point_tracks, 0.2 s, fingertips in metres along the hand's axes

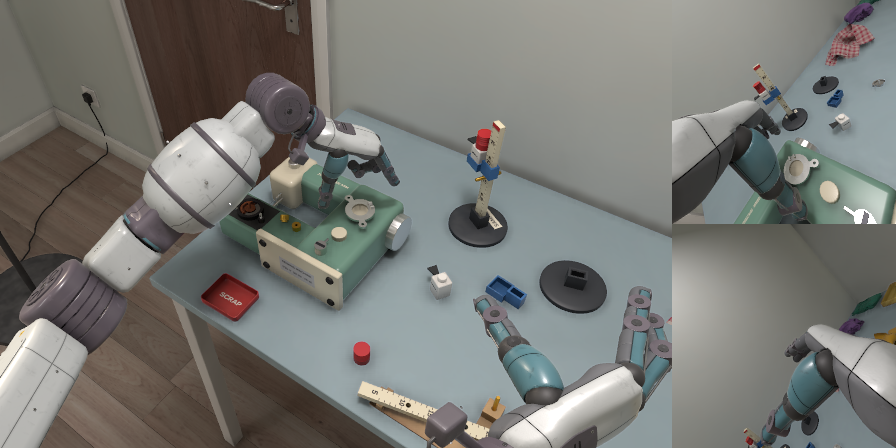R 221 83 578, 12 -61 79, 98 -4 -18, 119, tips 21 -14 152, 30 130 154, 6 130 155. L 45 -65 1116, 10 68 73, -94 31 -15, 84, tips 22 14 152, 22 -128 153, 8 -54 93. Base. Camera 931, -2 -69 -72
0: (587.8, 414.1, 0.484)
1: (488.0, 308.9, 0.590)
2: (637.9, 307.3, 0.566)
3 thumb: (0.021, -0.014, 0.152)
4 index: (0.030, 0.130, 0.154)
5 middle: (0.006, 0.130, 0.155)
10: (353.5, 138.6, 1.028)
11: (332.6, 196.6, 1.108)
12: (384.4, 180.1, 1.124)
13 thumb: (0.022, 0.014, 0.152)
14 index: (0.022, -0.128, 0.153)
15 middle: (0.008, -0.054, 0.093)
base: (0.000, 0.000, 0.000)

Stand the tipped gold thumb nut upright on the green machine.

0: (588.0, 414.5, 0.483)
1: (488.0, 309.1, 0.590)
2: (638.1, 307.6, 0.565)
10: (341.1, 129.4, 1.025)
11: (324.2, 189.0, 1.101)
12: (370.4, 175.8, 1.114)
13 thumb: (0.022, 0.002, 0.153)
14 index: (0.022, -0.121, 0.154)
15 middle: (0.008, -0.054, 0.094)
